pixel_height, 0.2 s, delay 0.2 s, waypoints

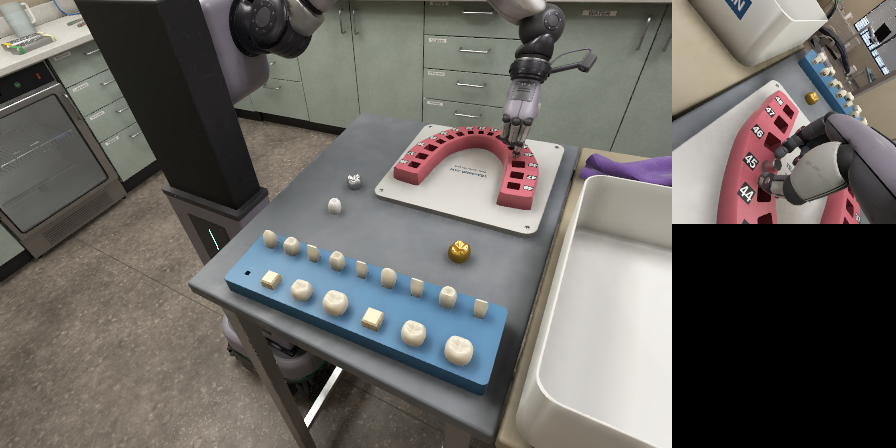R 281 421 622, 0 100 -1, -50 -1 -87, 10, tips 13 23 104, 13 56 105, 6 36 60, -8 34 54. Base. Camera 477, -9 67 74, 99 13 0

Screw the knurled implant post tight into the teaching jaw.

R517146056500389500501t500500500i499501500m500501502r500500500 B501500500
